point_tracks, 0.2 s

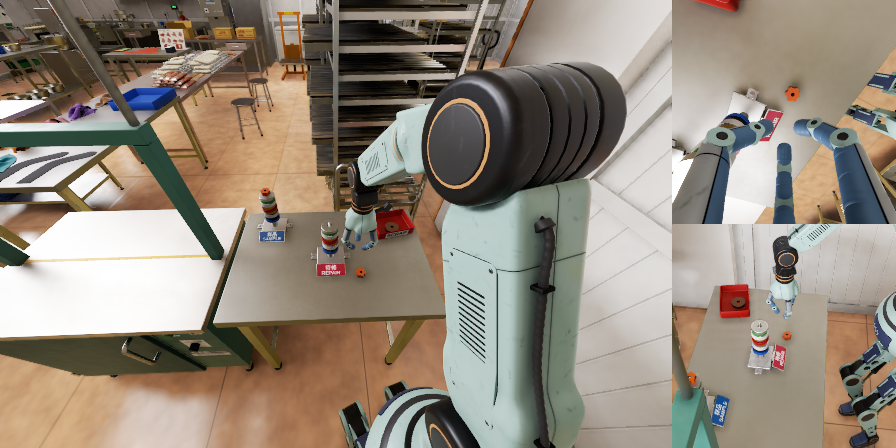R 70 60 706, 0 70 72, -5 72 -70, 26, tips 0 -22 147, 19 11 147, -17 10 147. Base. Camera 718, 0 -69 -72
0: (360.4, 214.6, 0.620)
1: (357.1, 236.5, 0.723)
2: (357.4, 248.0, 0.690)
3: (0.000, -0.022, 0.147)
4: (0.019, 0.011, 0.147)
5: (-0.017, 0.010, 0.147)
base: (0.000, 0.000, 0.000)

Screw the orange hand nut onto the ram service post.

0: (361.9, 221.9, 0.636)
1: (358.9, 239.7, 0.746)
2: (358.4, 256.8, 0.698)
3: (0.000, -0.033, 0.146)
4: (0.028, 0.017, 0.147)
5: (-0.029, 0.017, 0.147)
